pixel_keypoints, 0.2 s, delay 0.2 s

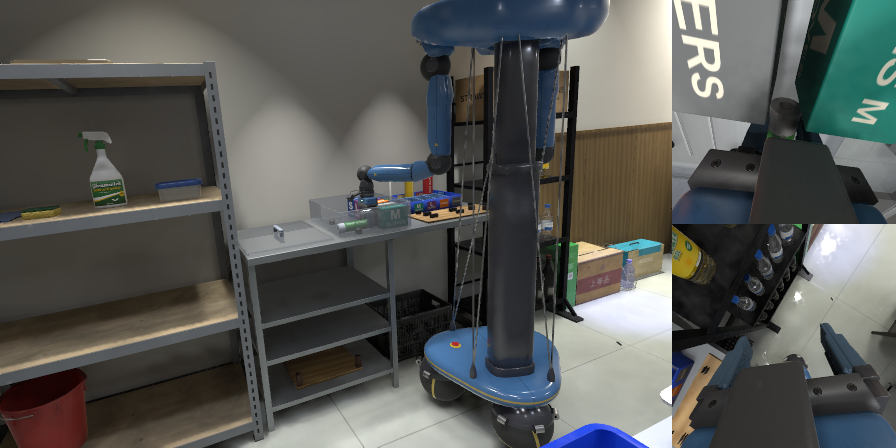R 1013 -345 1997, 25 78 57, 90 3 -44, 94. L 145 -2 1805, 8 97 22, 37 18 -91, 38. Base. Camera 1234, -7 -97 -22

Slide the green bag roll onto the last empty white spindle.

L529444495533485498528483492 B500500500
